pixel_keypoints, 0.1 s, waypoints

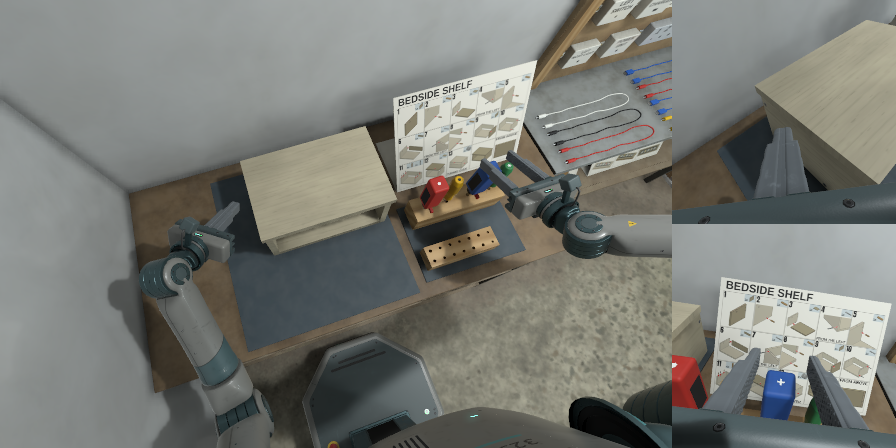R 388 -150 797, -30 -66 69, 95 -30 12, 60. L -255 -39 831, 24 -54 81, 96 27 -10, 0. Base. Camera 1810, 0 -35 -94

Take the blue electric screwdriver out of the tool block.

R688458535640420532669407532 L371515500402478500392473500 B500500500
